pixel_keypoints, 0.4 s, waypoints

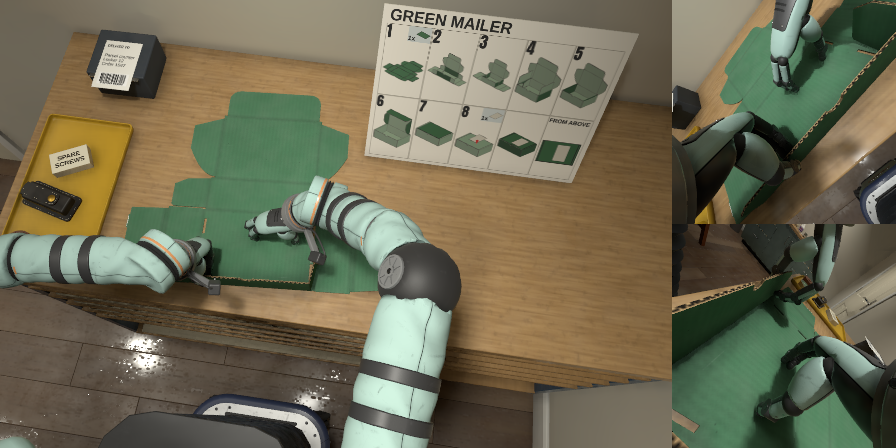R -116 27 986, 0 34 94, -99 -13 5, 60, tips 13 3 104, 17 76 105, 4 75 105. L -237 91 928, -5 63 77, -13 77 -63, 11, tips 14 -25 103, 17 -48 104, 4 -49 104. Base. Camera 950, 0 -35 -94

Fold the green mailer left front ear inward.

R431487507461526505419517507t500500500i500500500m500502502 L357512501362603483375546518t499526501i500475502m499476502 B500500500
